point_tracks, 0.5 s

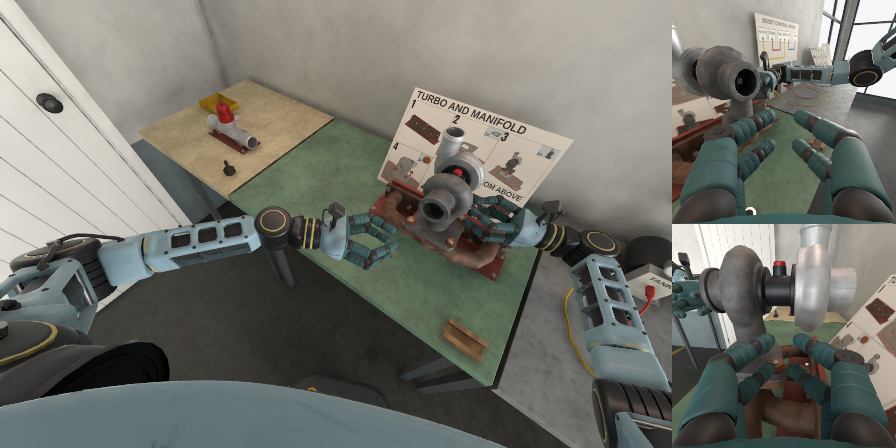R 324 -28 583, -87 -37 32, 49 -71 51, 18, tips 19 -17 132, 19 17 131, -19 11 129, -19 -18 131. L 101 36 495, 99 12 9, -5 81 -58, 18, tips 19 18 131, 19 -17 131, -19 -17 131, -19 17 131. Base. Head 11 54. Camera 633, 0 -58 -81
0: (531.6, 230.8, 0.544)
1: (472.0, 216.8, 0.573)
2: (475.4, 205.7, 0.593)
3: (0.019, -0.017, 0.132)
4: (0.019, 0.017, 0.131)
5: (-0.019, 0.011, 0.129)
6: (-0.019, -0.018, 0.131)
10: (325.9, 234.3, 0.485)
11: (386.7, 249.7, 0.484)
12: (385.3, 233.2, 0.506)
13: (0.019, 0.018, 0.131)
14: (0.019, -0.017, 0.131)
15: (-0.019, -0.017, 0.131)
16: (-0.019, 0.017, 0.131)
base: (0.000, 0.000, 0.000)
head: (0.200, 0.943)

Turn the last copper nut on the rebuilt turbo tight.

0: (518.9, 228.1, 0.547)
1: (460.3, 214.3, 0.577)
2: (464.0, 203.3, 0.596)
5: (-0.019, 0.017, 0.131)
6: (-0.019, -0.017, 0.131)
10: (325.7, 234.4, 0.484)
11: (386.6, 249.9, 0.483)
12: (385.2, 233.3, 0.506)
15: (-0.019, -0.018, 0.131)
base: (0.000, 0.000, 0.001)
